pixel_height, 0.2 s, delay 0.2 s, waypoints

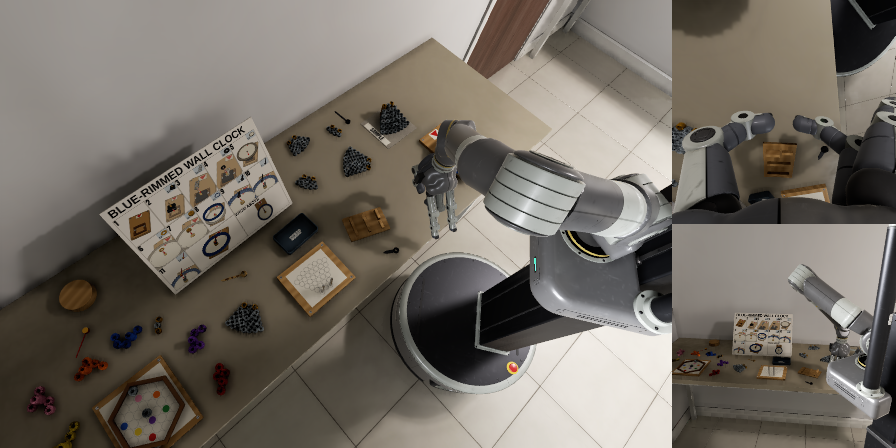R 338 975 562, 1 100 0, 37 0 -93, 22, tips 0 -24 158, 30 122 159, 0 21 160, -30 125 157. Base. Camera 1049, 7 90 43, 100 -8 0

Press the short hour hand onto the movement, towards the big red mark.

R400237065500476501501t500500500i500503497m500500500r500501500 B500500500
